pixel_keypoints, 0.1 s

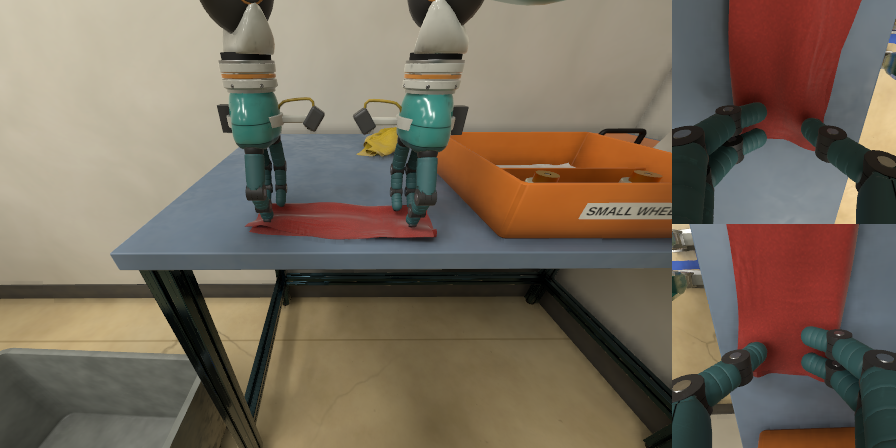R 104 -23 355, 0 85 53, -1 -53 85, 26, tips 0 -22 145, 12 21 147, -12 21 146. L -97 -30 366, 0 84 54, 1 54 -84, 27, tips 0 22 145, 12 -21 147, -12 -21 147. Base. Head 0 32. Camera 200, 0 -85 -53

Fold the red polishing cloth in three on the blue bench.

R587343504t500500500i500500499m500500500 L419339503430483497437459507t500500500i500499500m500500500 B500500500 E501500
